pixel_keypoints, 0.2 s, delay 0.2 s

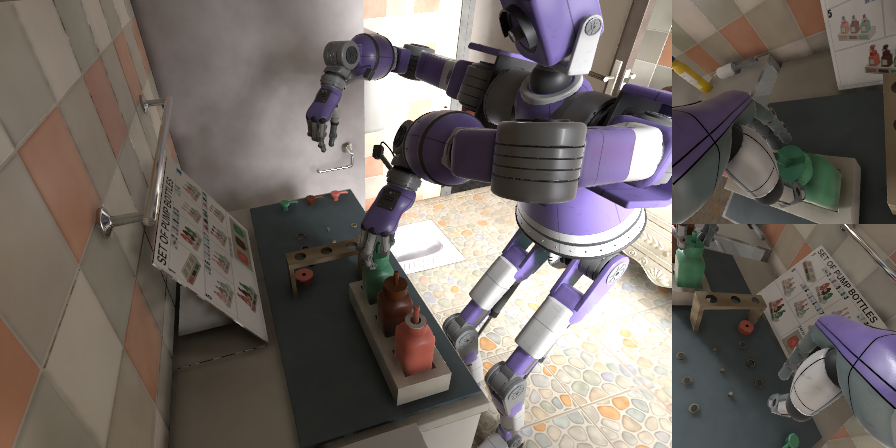R -22 -205 1044, 5 82 58, -55 50 -67, 10, tips 15 29 124, 15 65 125, 6 43 74, -10 40 65. L 82 56 795, 4 82 58, 60 -48 64, 50, tips 15 -14 125, 24 -79 126, 6 -79 125, -10 -40 66. Base. Camera 1497, -5 -82 -57

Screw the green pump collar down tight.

R488312501495376503486385498t500500500i500500500m500500500r500500500 L542464501548530495533552506t500493500i500509500m500508500r500500500 B500500500
